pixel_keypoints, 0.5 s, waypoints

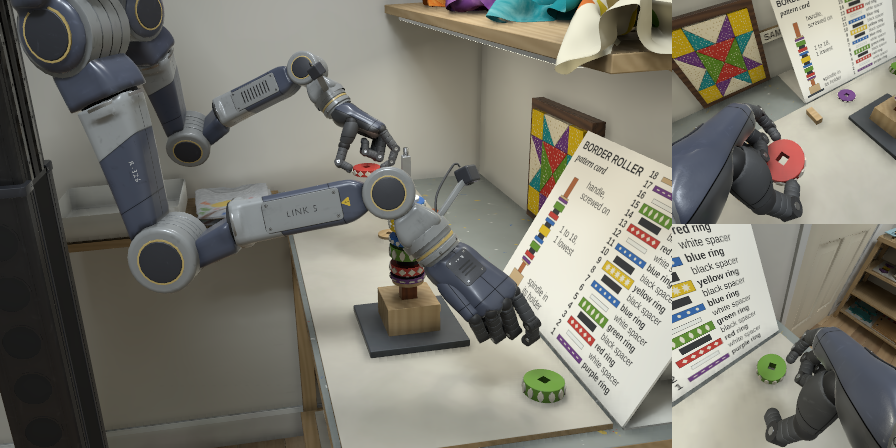R 221 137 892, 38 74 55, 56 29 -78, 40, tips 15 9 116, 15 84 117, 6 43 74, -10 40 66, -21 39 59. L 58 -99 1282, 1 99 -12, -100 2 8, 33, tips 15 -13 112, 15 -79 111, 7 -45 63, -10 -42 57, -22 -42 51. Base. Camera 544, -5 -93 -35

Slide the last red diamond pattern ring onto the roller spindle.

R656602502675681496707716485t500500500m500500500r500500500l500500499 L559288364542393368564394361t500494499i501505499m500500500r500500500l500500500 B500500500
